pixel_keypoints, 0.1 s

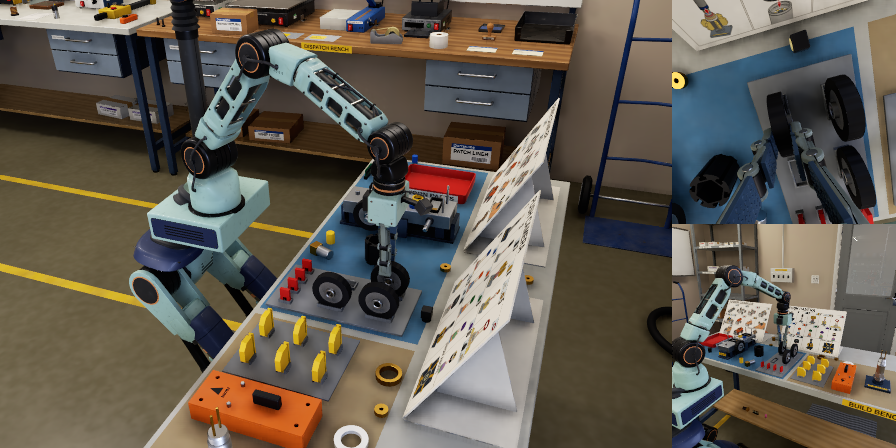R 110 84 1332, 2 85 52, -36 49 -79, 18. Base. Camera 848, -3 -86 -51

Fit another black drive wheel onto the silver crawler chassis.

R554462498554532493552539503 B500500500
